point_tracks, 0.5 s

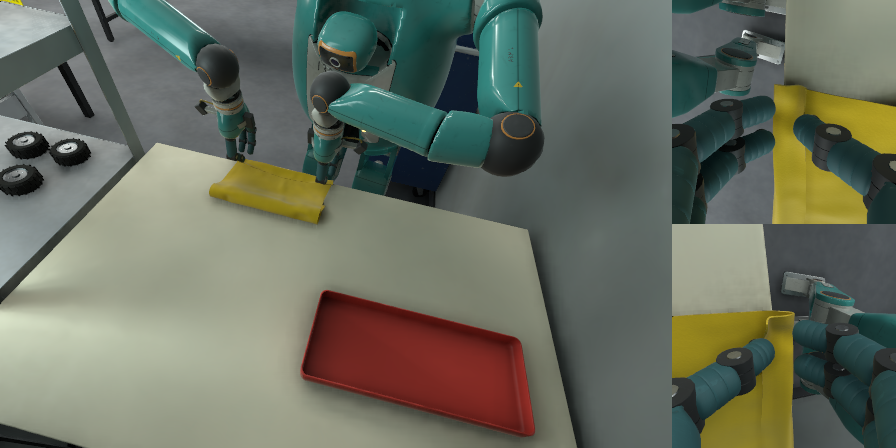R -226 -174 781, -6 46 89, 26 -85 46, 11, tips 0 -14 145, 12 13 146, -12 13 146. L -25 -119 769, -7 47 88, -25 85 -47, 10, tips 0 14 146, 12 -13 147, -12 -13 147. Base. Camera 552, 11 -63 -77
0: (231.5, 114.2, 0.675)
1: (240.0, 156.3, 0.774)
2: (244.9, 146.8, 0.788)
3: (0.000, -0.014, 0.145)
4: (0.012, 0.013, 0.146)
5: (-0.012, 0.013, 0.146)
10: (326.7, 138.2, 0.663)
11: (322.8, 178.2, 0.762)
12: (326.2, 168.4, 0.776)
13: (0.000, 0.014, 0.146)
14: (0.012, -0.013, 0.147)
15: (-0.012, -0.013, 0.147)
base: (0.000, 0.000, 0.000)

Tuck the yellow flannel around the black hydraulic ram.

0: (231.4, 106.4, 0.661)
1: (237.7, 155.0, 0.754)
2: (247.4, 136.2, 0.782)
3: (0.000, -0.032, 0.145)
4: (0.012, 0.031, 0.146)
5: (-0.012, 0.031, 0.146)
10: (326.5, 130.0, 0.650)
11: (320.8, 176.6, 0.742)
12: (327.6, 157.3, 0.770)
13: (0.000, 0.032, 0.146)
14: (0.012, -0.031, 0.146)
15: (-0.012, -0.031, 0.147)
